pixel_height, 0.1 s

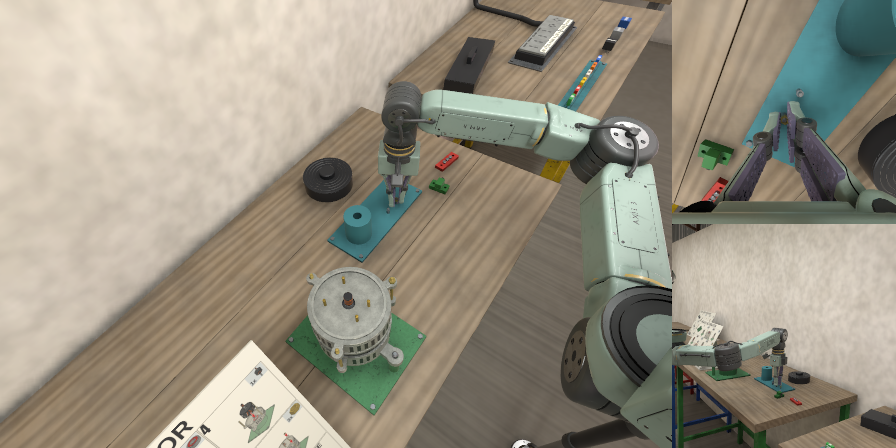R 79 665 580, 0 100 0, -99 0 16, 7. Base. Camera 700, -8 79 60, 100 10 0

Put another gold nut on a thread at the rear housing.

R396194038500500500499 B500500500
